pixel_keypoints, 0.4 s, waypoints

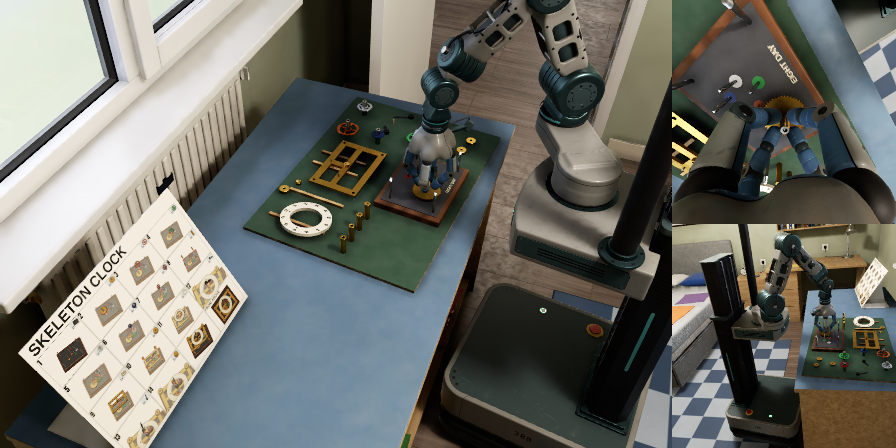R 220 -102 1636, -1 73 68, -32 65 -69, 18, tips 0 -18 157, 18 0 157, 0 19 157, -18 0 158. Base. Camera 1139, 0 -72 -70

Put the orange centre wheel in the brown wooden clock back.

R598346476593404476591415478t500500500i500500500m500499501r500500500 B500500500
